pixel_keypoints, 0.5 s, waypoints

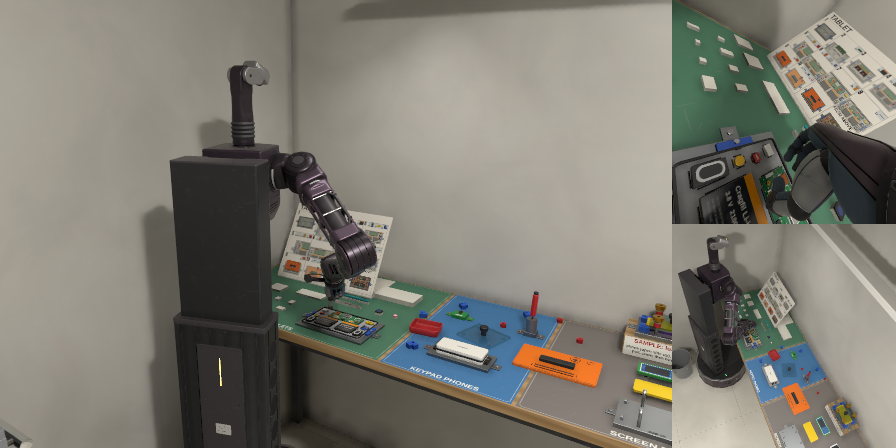R -17 264 1728, 0 96 27, 3 -27 96, 12, tips 14 22 91, 14 57 92, 5 36 62, -8 34 55, -18 33 50. Base. Camera 754, 1 -96 -27

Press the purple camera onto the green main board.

R461564513466620513458613513t500500500i500499500m500500500r500500500l501500500 B500500500
